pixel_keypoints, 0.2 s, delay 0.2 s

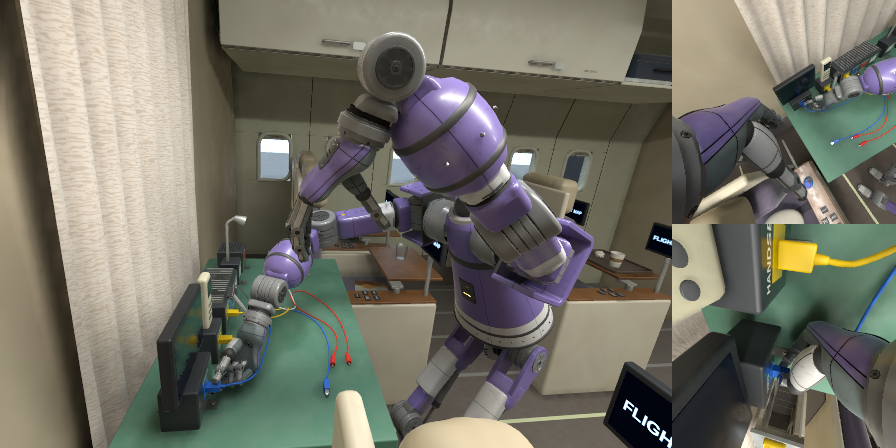R -242 320 698, -34 33 -88, -2 94 35, 0, tips 12 39 122, 16 60 126, 7 45 63, -10 43 56. L 10 14 491, 27 85 45, 96 -28 -4, 96, tips 15 12 123, 21 -106 124, 4 -106 125, -13 -107 122. Base. Camera 569, 6 -96 -29

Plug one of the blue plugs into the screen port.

R412678499378727497379741500t499497500i499503500r500500500 L482395500 B500500500
